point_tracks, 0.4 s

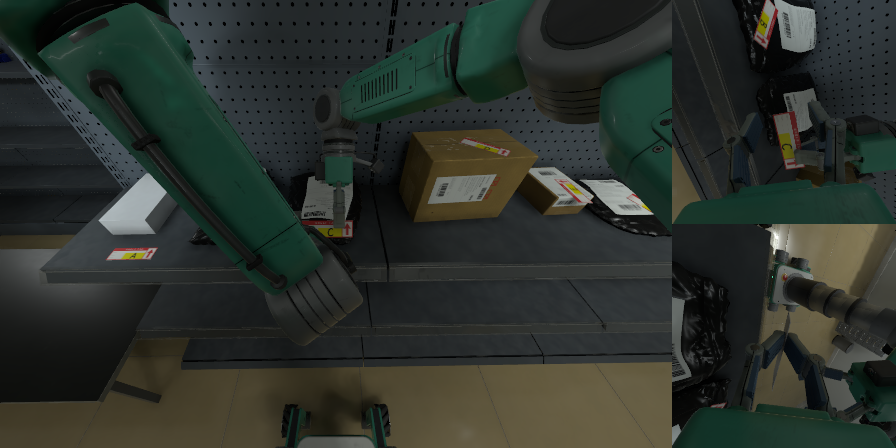R 7 -2 488, 1 97 23, 1 23 -97, 1. L -81 19 433, -27 -22 94, -1 -97 -24, 58. Base. Head 0 45. Camera 459, 0 -70 -71
0: (337.5, 163.5, 0.461)
1: (338.0, 220.8, 0.498)
2: (338.2, 223.0, 0.478)
10: (300.7, 256.3, 0.321)
11: (291.1, 213.0, 0.424)
12: (293.3, 252.9, 0.442)
base: (0.000, 0.000, 0.000)
head: (-0.001, 0.786)

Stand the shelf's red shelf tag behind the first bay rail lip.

0: (337.2, 171.6, 0.472)
1: (337.7, 227.1, 0.509)
2: (337.8, 229.4, 0.489)
10: (236.5, 231.5, 0.295)
11: (250.7, 206.7, 0.412)
12: (252.9, 250.1, 0.414)
